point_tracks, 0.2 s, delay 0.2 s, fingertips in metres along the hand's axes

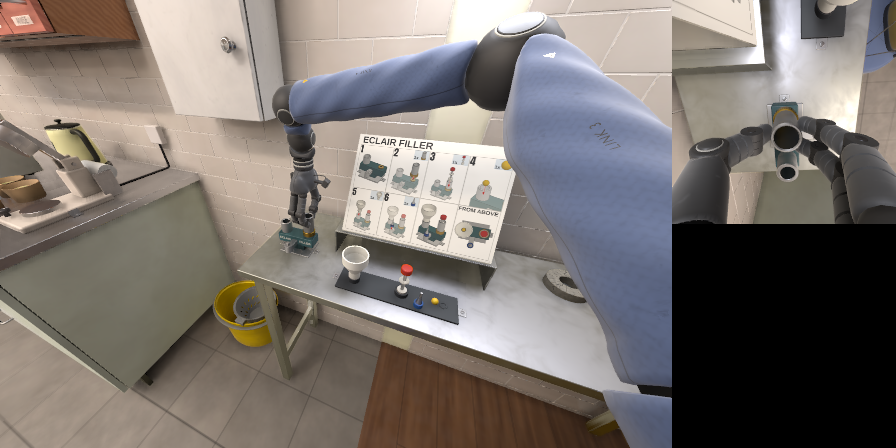R -97 -23 781, 0 82 57, -47 51 -72, 27, tips 0 -25 177, 15 27 178, -15 23 178. Camera 563, 0 -82 -57
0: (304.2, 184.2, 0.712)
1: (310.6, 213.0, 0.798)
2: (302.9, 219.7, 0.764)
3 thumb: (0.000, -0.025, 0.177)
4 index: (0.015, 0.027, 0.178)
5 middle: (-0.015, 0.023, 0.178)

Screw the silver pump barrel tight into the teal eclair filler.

0: (304.4, 184.2, 0.711)
1: (311.8, 215.7, 0.783)
2: (302.6, 217.1, 0.775)
3 thumb: (0.000, -0.017, 0.174)
4 index: (0.015, 0.019, 0.176)
5 middle: (-0.015, 0.018, 0.176)
